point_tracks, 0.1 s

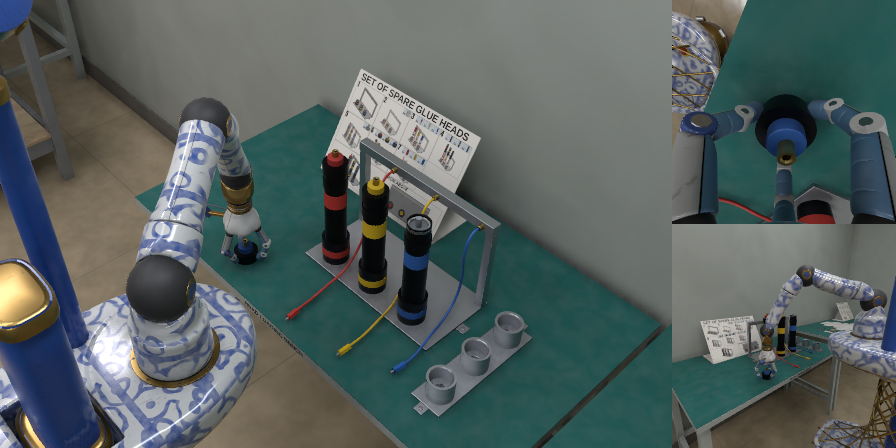R -224 70 1972, 1 74 68, 70 -49 52, 52, tips 0 -32 146, 30 18 146, -30 18 146. Base. Camera 2132, 0 -73 -68
0: (240.2, 215.1, 1.891)
1: (233.2, 258.6, 1.954)
2: (255.4, 243.9, 1.991)
3: (0.000, -0.032, 0.146)
4: (0.030, 0.018, 0.146)
5: (-0.030, 0.018, 0.146)
base: (0.000, 0.000, 0.000)

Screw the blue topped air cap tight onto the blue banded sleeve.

0: (243.3, 210.2, 1.871)
1: (239.3, 253.2, 1.936)
2: (255.5, 240.6, 1.968)
3: (0.000, -0.006, 0.135)
4: (-0.002, -0.001, 0.129)
5: (0.003, -0.001, 0.128)
